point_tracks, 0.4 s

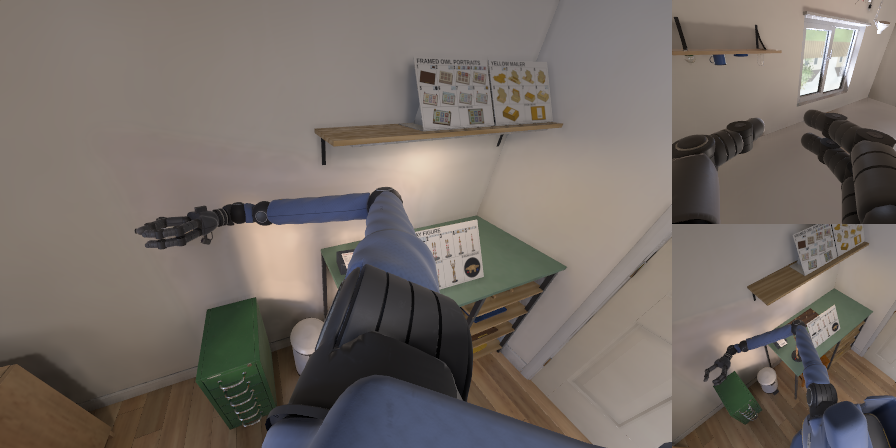R -506 27 609, -59 25 -77, 80 29 -52, 44, tips 0 -34 177, 15 32 178, -15 32 179. Base. Head -72 32. Camera 856, 0 -84 -53
0: (195.9, 222.0, 0.701)
1: (144.7, 229.4, 0.626)
2: (153.3, 236.9, 0.593)
3: (0.000, -0.034, 0.177)
4: (0.015, 0.032, 0.178)
5: (-0.015, 0.032, 0.179)
base: (0.000, 0.000, 0.000)
head: (-1.253, 0.558)

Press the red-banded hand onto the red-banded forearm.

0: (196.4, 221.8, 0.702)
1: (145.3, 229.2, 0.627)
2: (153.9, 236.6, 0.594)
5: (-0.015, 0.032, 0.178)
base: (-0.013, -0.016, -0.005)
